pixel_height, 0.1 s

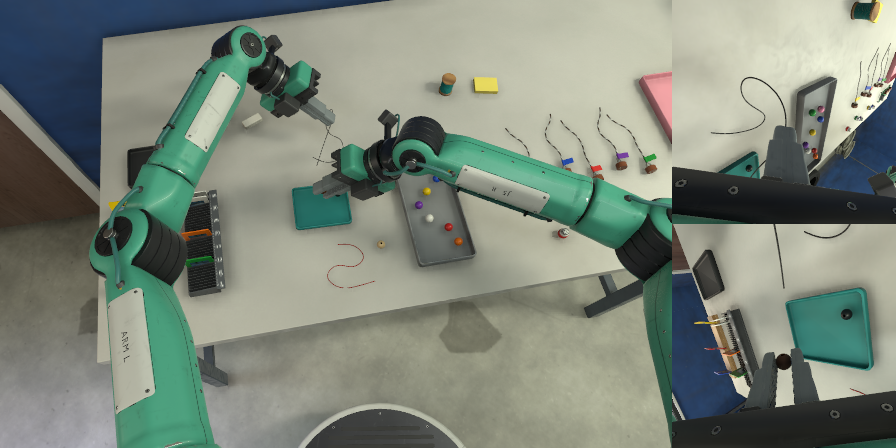R -19 777 408, -71 70 1, 70 71 4, 15. L -14 770 561, 70 70 -12, 70 -71 -5, 0. Camera 863, 0 92 40, 100 0 0

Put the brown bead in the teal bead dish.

R321185087497504503495 L325116093500500497501
